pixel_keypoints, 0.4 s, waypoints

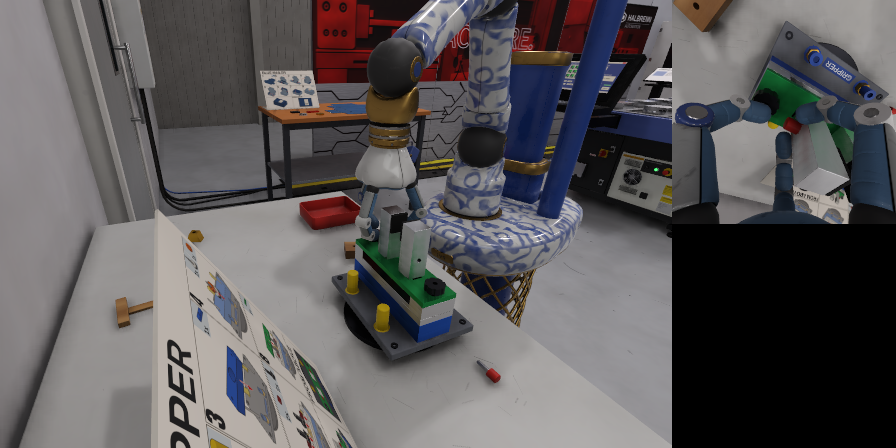R 75 15 587, -2 90 44, 41 41 -81, 28, tips 0 -22 133, 18 11 132, -19 11 133. Base. Camera 394, 2 -90 -44

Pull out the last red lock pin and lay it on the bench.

R549408501538505494550520507t500506500i496498501m505497500 B500500500
